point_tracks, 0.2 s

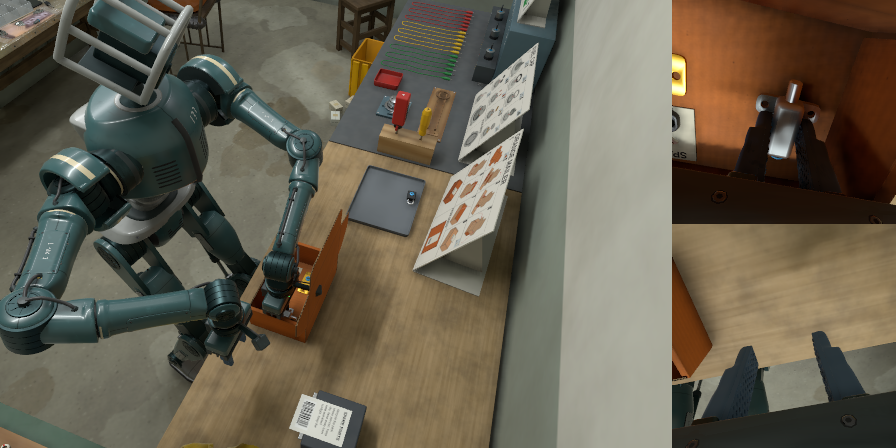R -219 270 1020, -6 63 77, -34 72 -61, 48. L -138 227 1210, -6 63 77, -35 71 -61, 22. Base. Camera 1100, 5 -64 -77
0: (227.0, 321.7, 0.927)
1: (240.9, 334.1, 1.041)
2: (226.3, 361.7, 0.999)
10: (279.7, 286.6, 1.117)
11: (277.8, 318.1, 1.197)
12: (284.6, 304.7, 1.223)
base: (0.000, 0.000, 0.000)

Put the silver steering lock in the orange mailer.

0: (227.1, 321.8, 0.927)
1: (241.0, 334.2, 1.040)
2: (226.3, 361.8, 0.999)
10: (280.1, 287.4, 1.120)
11: (277.3, 320.5, 1.197)
12: (285.9, 303.7, 1.229)
